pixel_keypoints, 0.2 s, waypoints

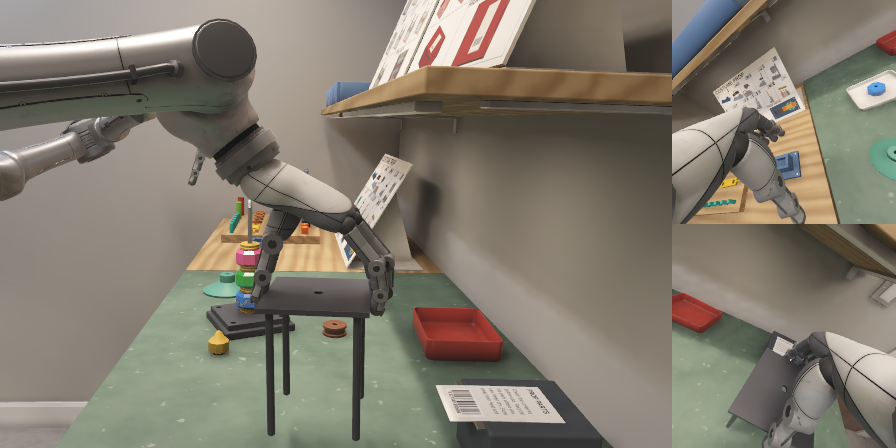R -15 72 591, 2 95 30, 99 2 -11, 104, tips 8 -13 132, 25 109 135, 7 109 135, -11 110 131. L -273 -103 1324, -3 98 18, -92 4 -38, 104, tips 9 10 133, 25 -112 135, 6 -113 135, -11 -113 131. Base. Camera 360, 3 -98 -18

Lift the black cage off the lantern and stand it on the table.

R485459481435626481541631481t497516503i499490502m500495500r500496500 L383356500 B500500500
